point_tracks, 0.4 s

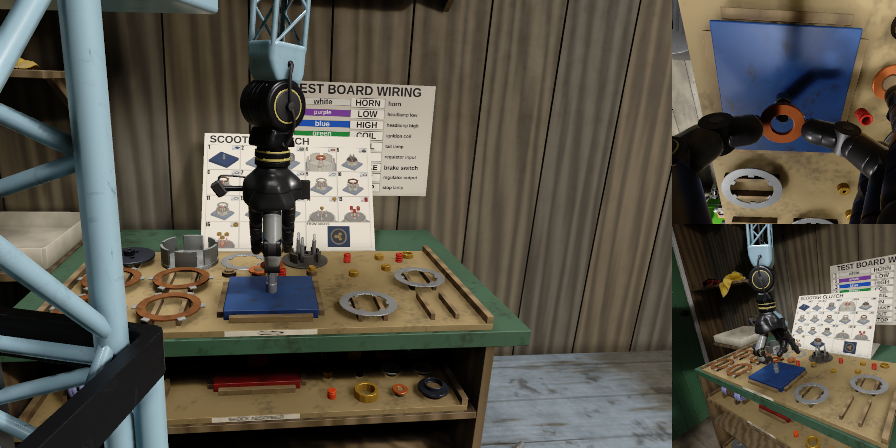R -115 70 892, -4 96 28, -12 -28 95, 32, tips 0 -30 158, 30 98 176, 0 25 160, -30 102 174. Camera 405, 4 -96 -28
0: (271.3, 196.9, 0.859)
1: (271.0, 267.2, 0.867)
2: (270.9, 256.9, 0.917)
3: (0.000, -0.030, 0.158)
4: (0.030, 0.098, 0.176)
5: (0.000, 0.025, 0.160)
6: (-0.030, 0.102, 0.174)

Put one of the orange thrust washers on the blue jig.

0: (270.8, 202.6, 0.863)
1: (270.2, 271.1, 0.877)
2: (270.2, 263.7, 0.913)
3: (0.000, -0.025, 0.157)
5: (0.000, 0.018, 0.158)
6: (-0.030, 0.108, 0.170)
